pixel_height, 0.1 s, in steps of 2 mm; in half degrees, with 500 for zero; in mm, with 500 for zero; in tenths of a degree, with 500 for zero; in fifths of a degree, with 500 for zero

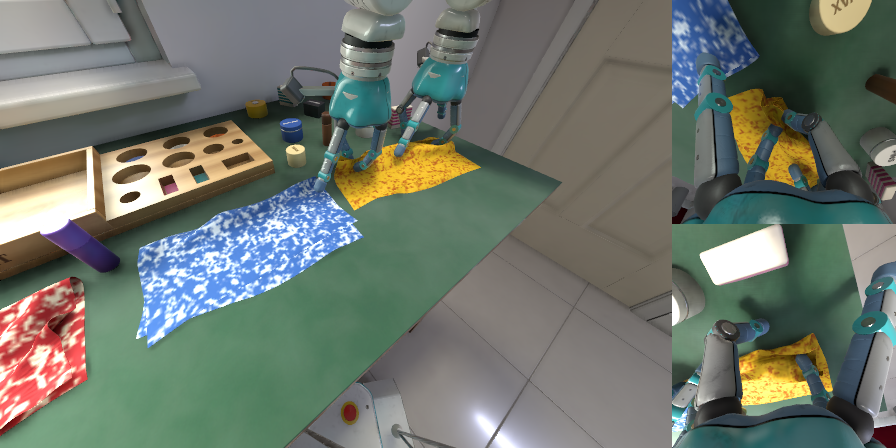R 164 210 416, -4 100 3, 78 5 -62, 46, tips 0 -30 123, 96 0 109, 0 29 122, -96 0 109. L 29 203 319, -4 100 4, -77 -6 63, 0, tips 0 5 124, 83 0 119, 0 -8 123, -75 0 122. Base. Head -8 48. Camera 1003, 0 74 67, 100 0 0

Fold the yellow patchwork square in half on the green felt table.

R421137396500500500507t500501500i501500499m500507502r499500499 L353161400t500465466i502500499m500542452r500500500
